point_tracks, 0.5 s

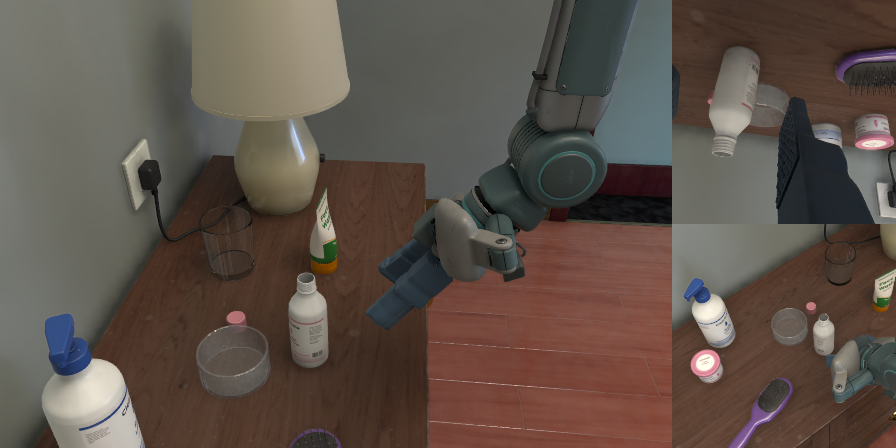R 54 99 677, -61 65 45, -16 46 -87, 68. Camera 1391, -2 -83 -56
0: (457.8, 242.7, 0.622)
1: (386.3, 289.1, 0.715)
2: (379.3, 335.2, 0.638)

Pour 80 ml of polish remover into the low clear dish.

0: (457.7, 285.5, 0.670)
1: (370.5, 305.1, 0.752)
2: (368.7, 356.7, 0.679)
